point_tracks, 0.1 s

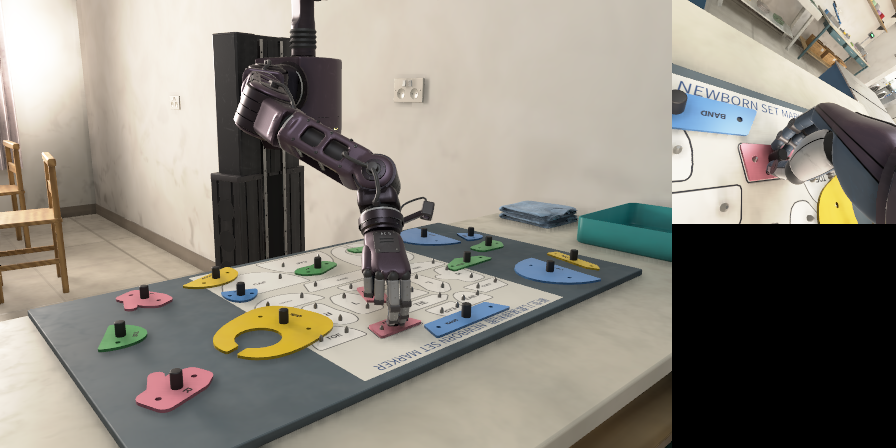R 82 127 782, 0 98 22, 8 22 -97, 12, tips 13 26 105, 20 50 105, 5 50 106, -8 34 51, -18 34 46. Base. Camera 333, 0 -97 -23
0: (395.5, 230.2, 0.756)
1: (391.5, 309.4, 0.797)
2: (395.5, 317.9, 0.767)
3: (0.013, 0.026, 0.105)
4: (0.020, 0.050, 0.105)
5: (0.005, 0.050, 0.106)
6: (-0.008, 0.034, 0.051)
7: (-0.018, 0.034, 0.046)
base: (0.000, 0.000, 0.000)

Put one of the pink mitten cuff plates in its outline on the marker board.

0: (395.6, 228.7, 0.756)
1: (390.8, 306.4, 0.804)
2: (396.4, 318.2, 0.760)
3: (0.013, 0.021, 0.105)
4: (0.021, 0.058, 0.106)
5: (0.005, 0.058, 0.106)
6: (-0.008, 0.034, 0.053)
7: (-0.017, 0.033, 0.047)
